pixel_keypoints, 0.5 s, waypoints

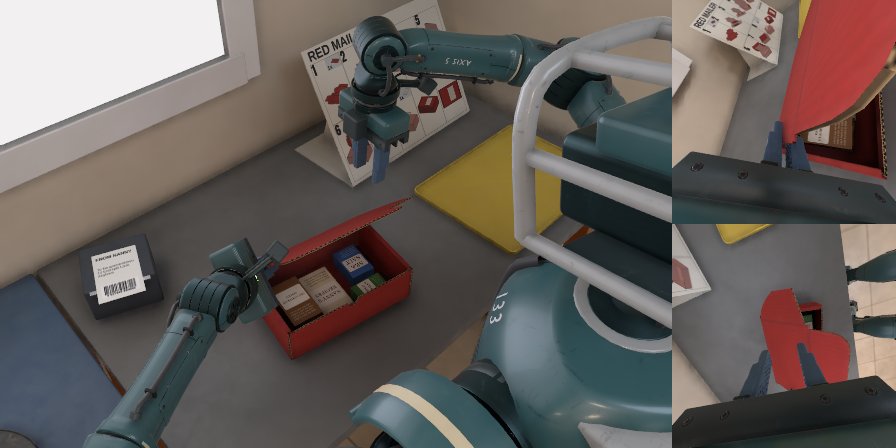R 52 -90 937, -2 71 70, 60 57 -56, 36. L -109 65 948, 25 -18 95, 44 90 5, 6. Base. Camera 836, -1 -72 -69

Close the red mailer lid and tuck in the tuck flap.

R560289570540367563557393569 L386562506430554499425538503 B500500500
